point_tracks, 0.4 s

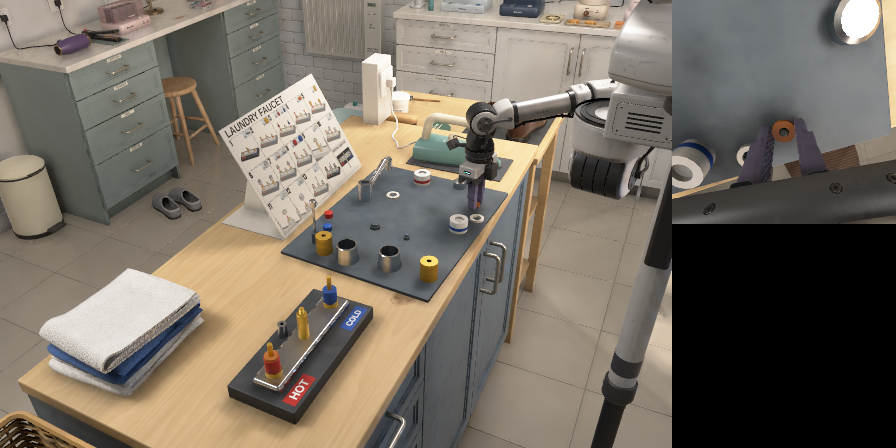R 352 -57 1561, 5 84 53, 62 -45 65, 24. Base. Camera 838, -5 -84 -54
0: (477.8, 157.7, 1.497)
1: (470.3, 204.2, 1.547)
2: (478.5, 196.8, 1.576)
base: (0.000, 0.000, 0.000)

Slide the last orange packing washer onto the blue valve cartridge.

0: (477.9, 153.2, 1.489)
1: (472.6, 198.1, 1.546)
2: (476.4, 194.7, 1.559)
